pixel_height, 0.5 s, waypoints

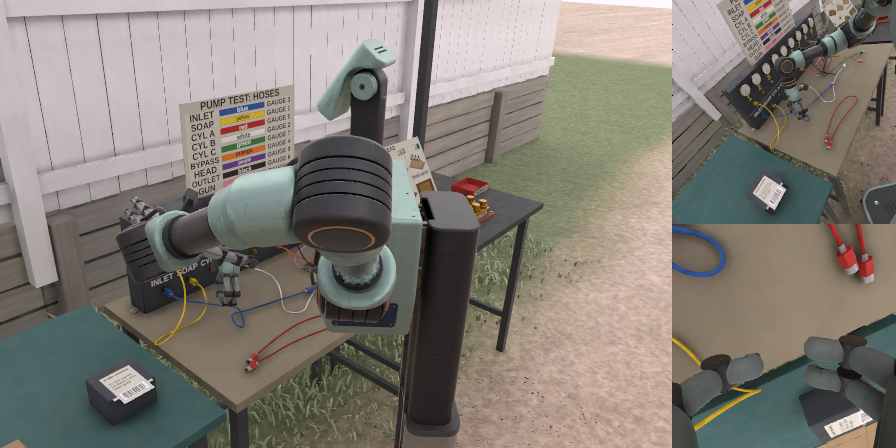R -281 854 1322, -11 95 -29, 47 -21 -86, 28, tips 0 -23 129, 12 22 130, -12 22 131. L -239 428 884, -2 34 94, 91 40 -12, 126, tips 0 102 126, 12 -103 129, -12 -103 129. Base. Camera 981, 1 42 91, 100 -3 0

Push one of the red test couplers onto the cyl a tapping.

R255339064491434492501t500500501i500500500 L189232553t500500500i500500500m500500500 B500500500
